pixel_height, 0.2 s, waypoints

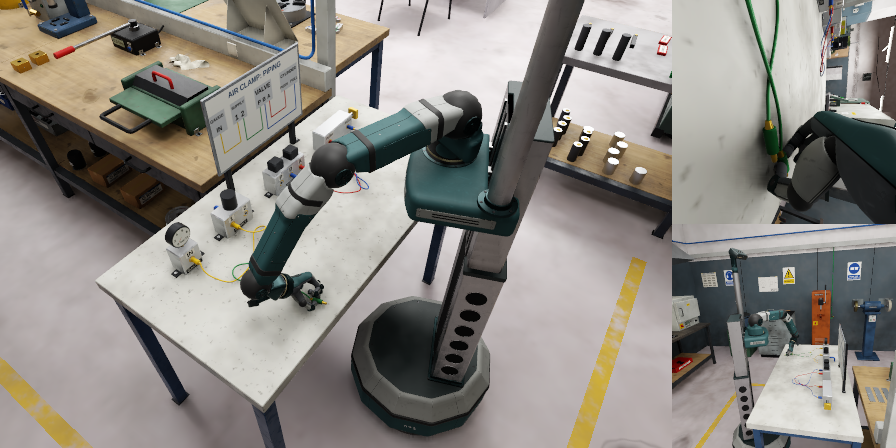R -48 1104 749, 60 76 -23, 32 3 95, 2, tips 18 33 106, 18 58 107, 6 43 70. Base. Camera 1105, 0 72 69, 100 0 0

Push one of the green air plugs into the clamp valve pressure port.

R319301001500500500498t501509495i502491495m500500499 B500500500
